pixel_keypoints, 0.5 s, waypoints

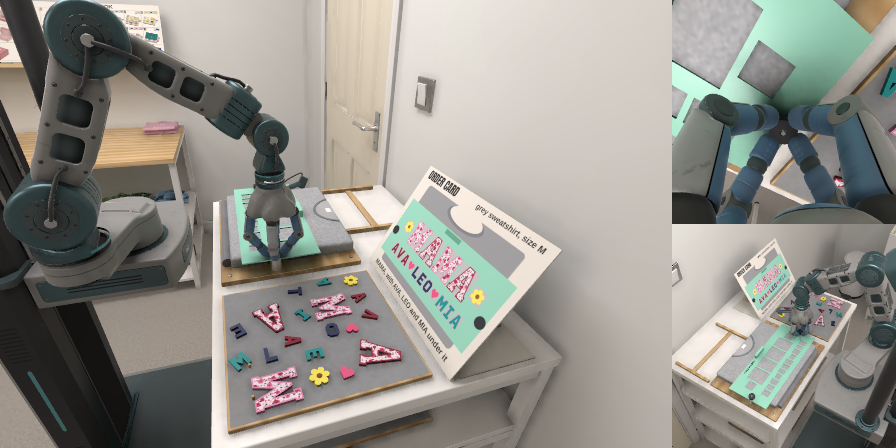R -138 57 792, -2 87 49, 12 49 -87, 20, tips 0 -20 157, 19 0 156, 0 19 157, -20 0 157. Base. Camera 507, 2 -87 -49

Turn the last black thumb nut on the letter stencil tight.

R435464498444532486434538512t500513494i482500490m499478488r524500487 B500500500
